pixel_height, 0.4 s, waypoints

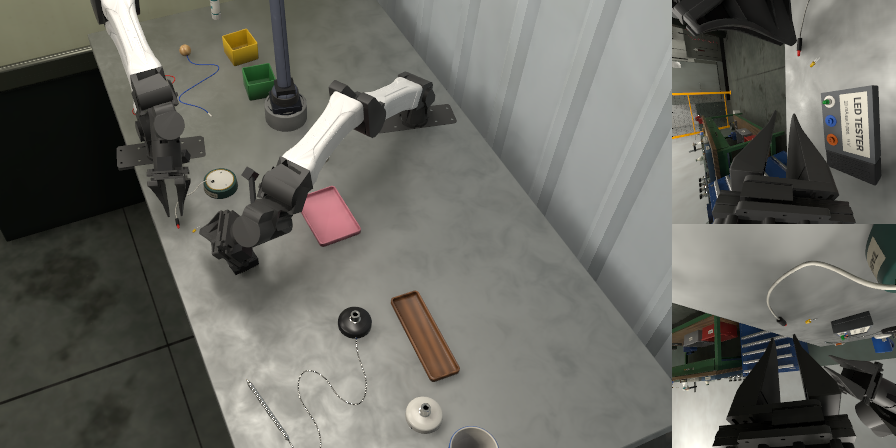R -321 1214 1019, 8 69 -72, 99 0 11, 24. L -238 1176 931, -81 58 4, 58 81 2, 20. Camera 1249, 1 78 63, 100 -1 0

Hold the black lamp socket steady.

R175216017504499501500 L207232074500500500500
